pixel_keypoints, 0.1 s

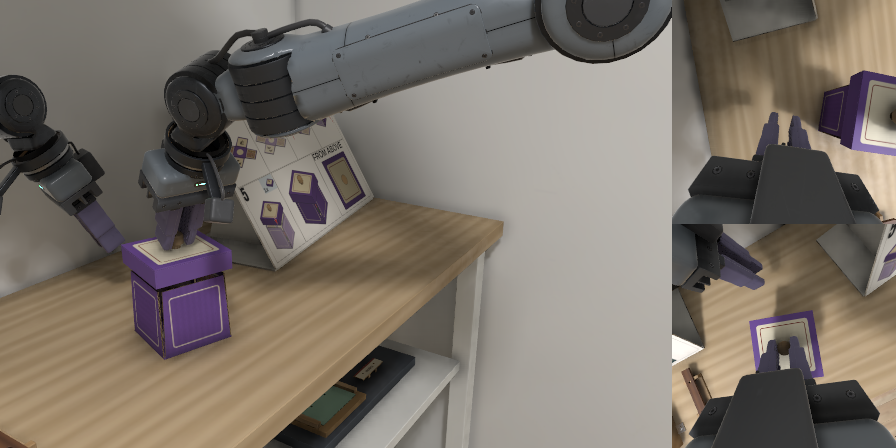R -193 10 780, -33 67 67, 78 -21 59, 18. L -307 17 872, 37 73 57, 62 26 -74, 18. Base. Camera 410, 0 -94 -33

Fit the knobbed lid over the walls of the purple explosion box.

R358412502329523505351515499 L218414500 B500500500
